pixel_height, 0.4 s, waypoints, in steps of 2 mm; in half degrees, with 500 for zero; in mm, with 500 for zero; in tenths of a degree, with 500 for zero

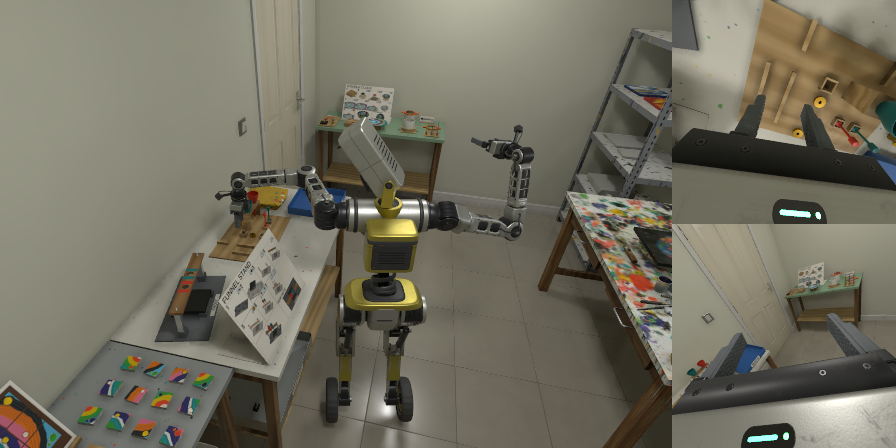R 641 604 1568, -36 9 93, 93 14 34, 110. L -408 987 1490, -9 100 1, 5 -1 100, 49. Base. Camera 1929, 2 55 83, 100 -3 0

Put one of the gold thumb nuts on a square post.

R485140663 L251228417500455490500 B500500500
